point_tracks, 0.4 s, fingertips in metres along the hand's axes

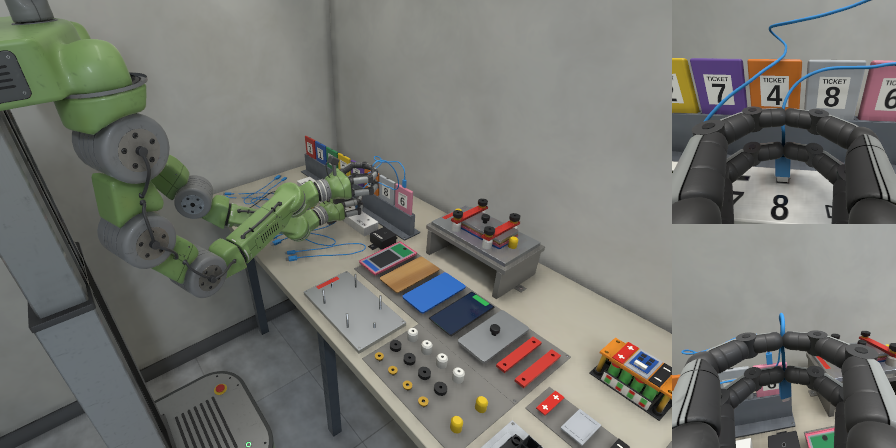R 110 -141 1145, 90 -32 30, 42 48 -77, 0, tips 19 -8 130, 18 6 132, -18 7 131, -18 -8 131. L 75 -94 1366, 78 -42 47, 62 41 -67, 0, tips 18 6 131, 18 -4 131, -18 -8 131, -18 7 131. Base. Camera 1557, -5 -84 -54
0: (335.7, 184.9, 1.109)
1: (372.5, 171.2, 1.152)
2: (376.0, 174.0, 1.137)
3 thumb: (0.019, -0.008, 0.130)
4 index: (0.018, 0.006, 0.132)
5 middle: (-0.018, 0.007, 0.131)
6 ring: (-0.018, -0.008, 0.131)
10: (329.3, 209.4, 1.310)
11: (359.5, 196.1, 1.360)
12: (355.5, 193.9, 1.373)
13 thumb: (0.018, 0.006, 0.131)
14 index: (0.018, -0.004, 0.131)
15 middle: (-0.018, -0.008, 0.131)
16 ring: (-0.018, 0.007, 0.131)
base: (0.000, 0.000, 0.000)

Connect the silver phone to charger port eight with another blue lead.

0: (335.7, 184.9, 1.109)
1: (372.5, 171.2, 1.152)
2: (376.1, 174.0, 1.137)
3 thumb: (0.019, -0.004, 0.128)
4 index: (0.018, -0.001, 0.127)
5 middle: (-0.018, 0.001, 0.128)
6 ring: (-0.018, -0.002, 0.128)
10: (329.3, 209.8, 1.311)
11: (359.5, 196.6, 1.361)
12: (355.5, 194.5, 1.374)
13 thumb: (0.018, -0.003, 0.125)
14 index: (0.018, 0.009, 0.122)
15 middle: (-0.018, 0.005, 0.123)
16 ring: (-0.018, -0.006, 0.123)
